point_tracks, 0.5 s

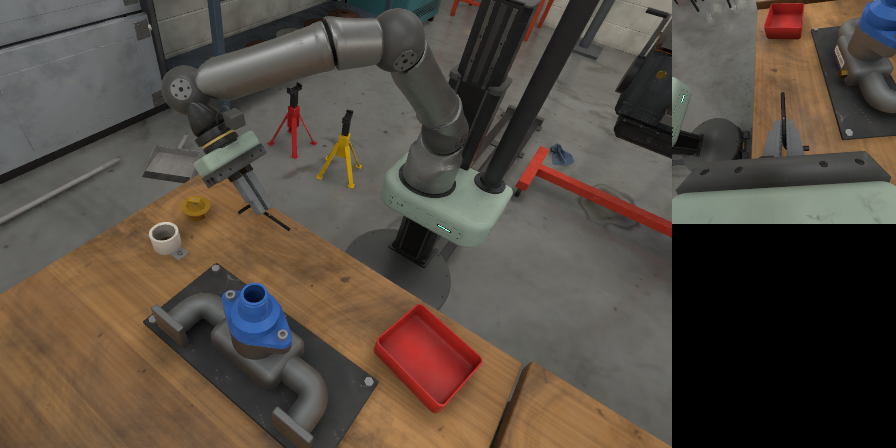R -134 -33 707, 49 83 27, -59 54 -60, 6. Base. Camera 583, 11 -68 -73
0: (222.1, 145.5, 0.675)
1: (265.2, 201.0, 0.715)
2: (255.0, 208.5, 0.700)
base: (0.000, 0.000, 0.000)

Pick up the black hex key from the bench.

0: (219.0, 119.7, 0.639)
1: (263.6, 180.5, 0.677)
2: (255.1, 186.3, 0.665)
